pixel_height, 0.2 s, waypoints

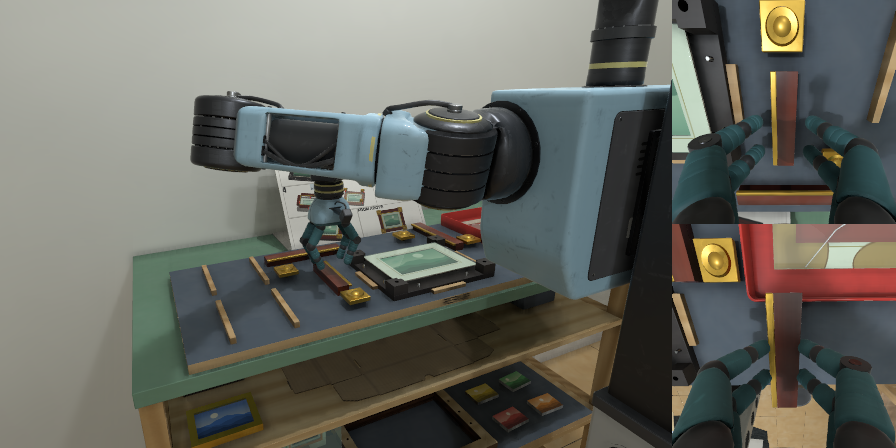R 446 323 969, 1 100 -2, 91 0 41, 26, tips 19 -21 130, 19 21 131, -19 21 131, -19 -21 130. L -19 344 832, 0 100 0, -92 0 -40, 43, tips 18 30 131, 19 -30 131, -19 -29 131, -19 30 131. Base. Camera 416, -1 31 95, 100 2 0

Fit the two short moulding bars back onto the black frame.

R525223093500500500486t500512496i500480492m500479492r500520492 L330257072500500500501t500500500i500500500m500500500r500500500 B500500500
